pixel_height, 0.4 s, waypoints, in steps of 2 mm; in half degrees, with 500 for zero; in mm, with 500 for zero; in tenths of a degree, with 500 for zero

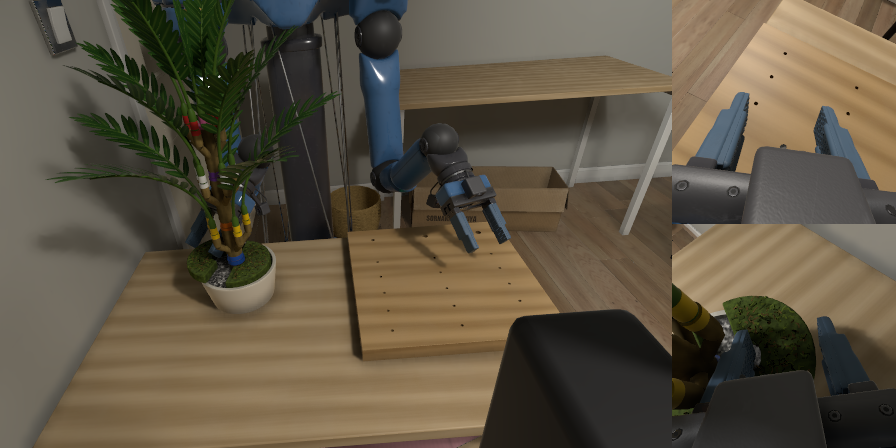R -287 461 652, -44 57 -70, -84 1 54, 58. L 257 455 617, 29 58 -76, -93 0 -36, 60. Base. Camera 1264, -3 55 84, 100 6 0

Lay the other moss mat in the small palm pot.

R203241404490501487500 L486239405 B500500500
